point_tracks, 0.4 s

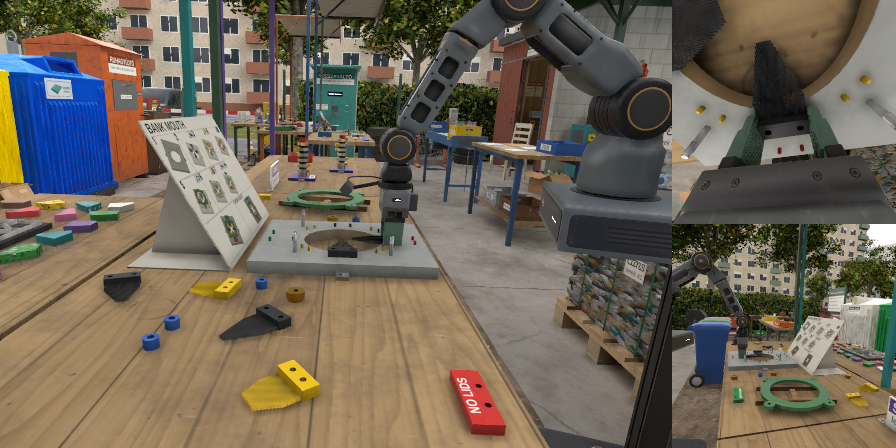R 118 23 939, -4 96 27, 2 -27 96, 55. Base. Camera 302, 3 -96 -26
0: (394.2, 178.2, 0.906)
1: (391.9, 239.2, 0.903)
2: (388.5, 228.9, 0.975)
base: (0.000, 0.000, 0.000)

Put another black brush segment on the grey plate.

0: (394.2, 178.2, 0.906)
1: (392.3, 240.3, 0.896)
2: (388.2, 228.0, 0.982)
